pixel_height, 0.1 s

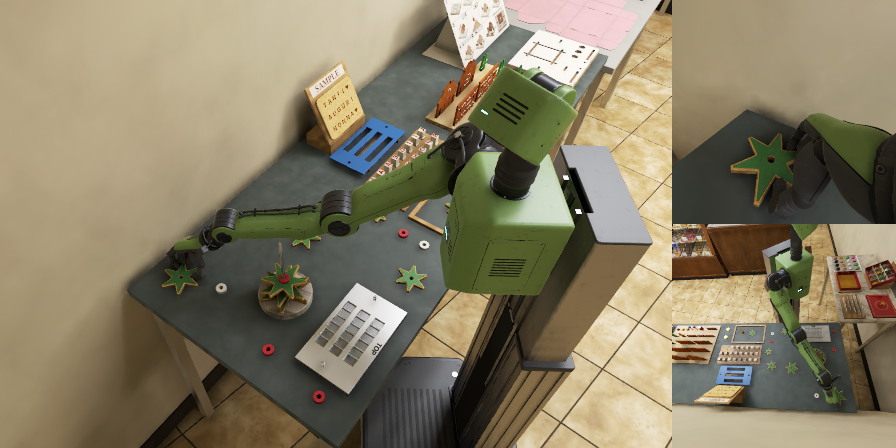R -395 1160 823, -19 93 -32, -86 0 51, 27, tips 16 17 109, 16 76 108, 6 44 70, -10 40 62. Base. Camera 1159, 1 76 65, 100 -1 0

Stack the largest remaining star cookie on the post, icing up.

R183269017500500500485t501506497i501494497m500500497r500500497 B500500500
